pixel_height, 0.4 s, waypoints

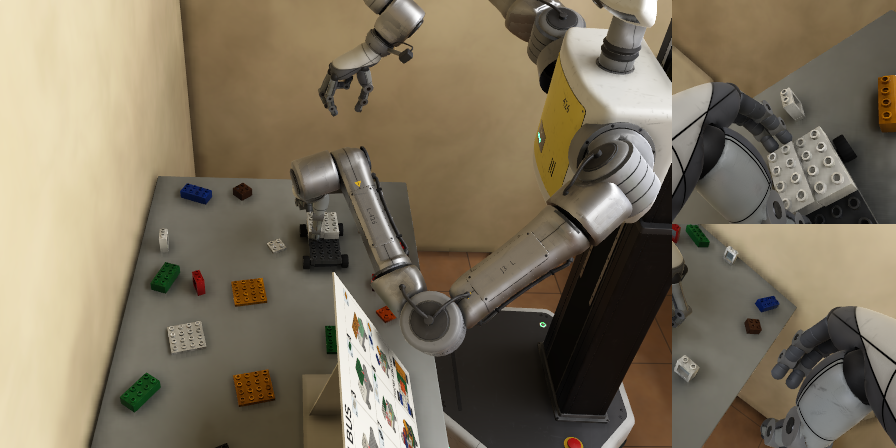R 72 878 1387, 1 100 0, -99 0 -13, 38, tips 14 24 134, 26 78 136, 7 78 136, -11 44 71. L 13 1020 1163, 3 100 0, 13 0 -99, 70, tips 11 -7 134, 26 -93 136, 8 -93 135, -11 -46 63. Base. Camera 1076, 4 66 75, 100 -6 0

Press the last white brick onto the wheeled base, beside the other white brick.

R345106199500500500501t500500501i500500499m500500500r500500499 L315215071499500500498t500498500i500500500m499501500r500502507
